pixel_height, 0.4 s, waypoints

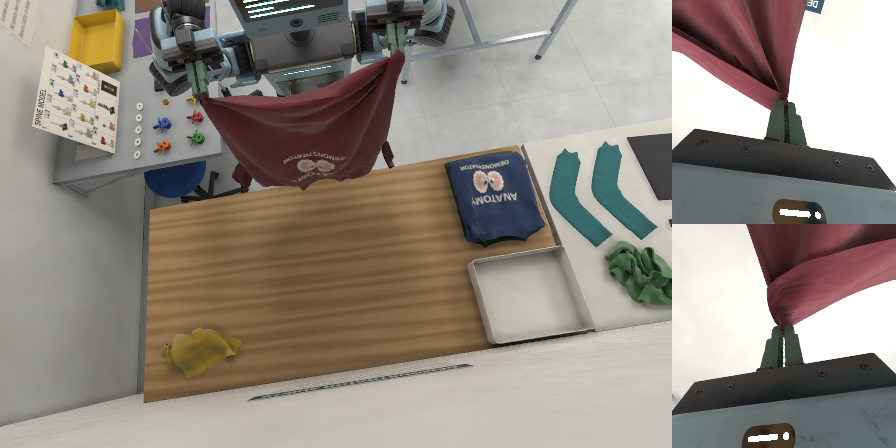R -322 541 476, 23 12 -96, 97 2 24, 5. L 75 538 534, 4 12 -99, 100 0 4, 3. Base. Camera 1270, -8 94 32, 100 9 0

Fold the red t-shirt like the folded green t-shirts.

R200089730500500500501 L397051733500500500497 B500500500
